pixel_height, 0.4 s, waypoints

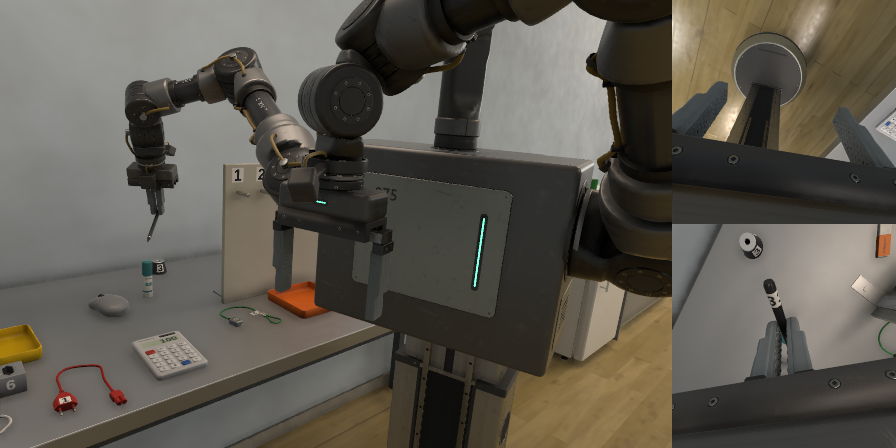R -444 278 1227, 0 96 28, 100 0 0, 8. L 2 198 509, 0 100 0, -85 0 53, 110. Base. Camera 503, 2 23 97, 100 -7 0

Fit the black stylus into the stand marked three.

R152205228513500501492 L325293304 B500500500
